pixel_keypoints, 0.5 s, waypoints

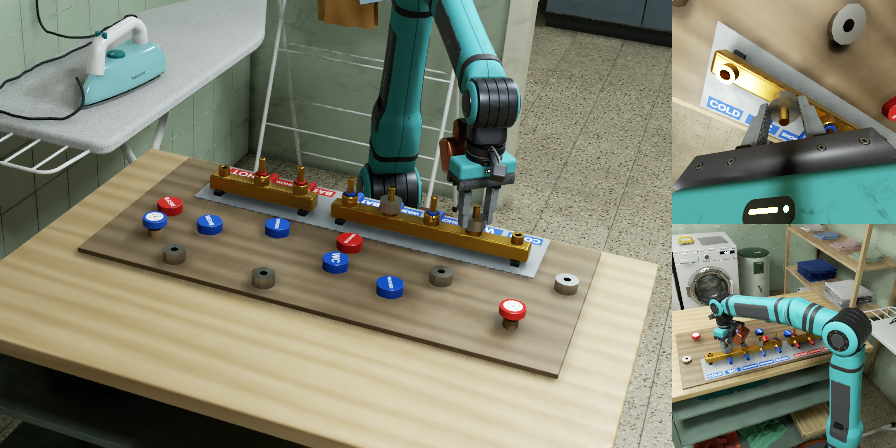R 250 -10 1957, -6 87 48, -92 14 -36, 39. Base. Camera 1004, 6 -87 -48

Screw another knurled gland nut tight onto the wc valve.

R645401500656487501619494499 B500500500
